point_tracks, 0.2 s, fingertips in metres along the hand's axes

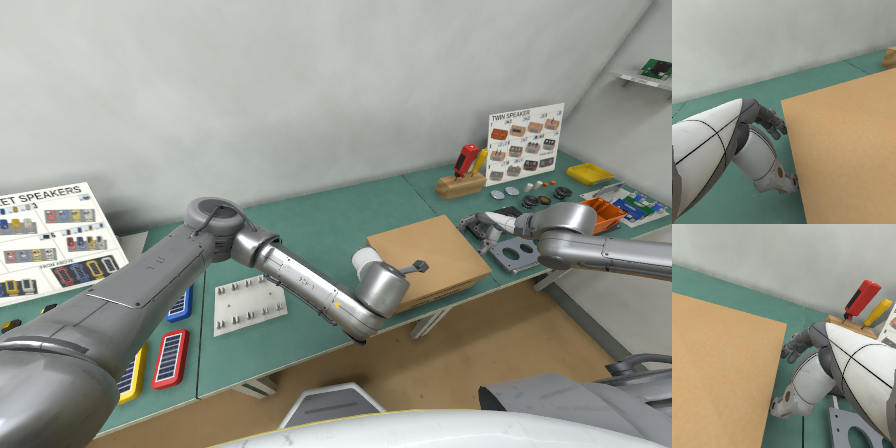R 402 55 685, -31 67 68, -17 -74 65, 67, tips 12 9 134, 26 93 135, 7 93 135, -11 43 71. L 117 132 631, 33 49 81, 45 67 -59, 68, tips 12 -9 134, 26 -93 135, 7 -93 135, -11 -43 71. Base. Camera 652, 0 -67 -74
0: (497.6, 213.6, 0.604)
1: (474.5, 252.7, 0.657)
2: (458.8, 230.2, 0.714)
3 thumb: (0.012, 0.009, 0.134)
4 index: (0.026, 0.093, 0.135)
5 middle: (0.007, 0.093, 0.135)
6 ring: (-0.011, 0.043, 0.071)
10: (367.3, 253.4, 0.534)
11: (385.4, 282.5, 0.605)
12: (368.1, 257.9, 0.657)
13 thumb: (0.012, -0.009, 0.134)
14 index: (0.026, -0.093, 0.135)
15 middle: (0.007, -0.093, 0.135)
16 ring: (-0.011, -0.043, 0.071)
base: (0.000, 0.000, 0.000)

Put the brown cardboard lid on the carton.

0: (495.6, 214.3, 0.609)
1: (472.5, 252.7, 0.663)
2: (457.3, 231.1, 0.717)
3 thumb: (0.012, 0.010, 0.134)
4 index: (0.029, 0.089, 0.135)
10: (368.6, 252.8, 0.541)
11: (386.4, 281.6, 0.611)
12: (369.8, 257.6, 0.662)
14 index: (0.028, -0.090, 0.135)
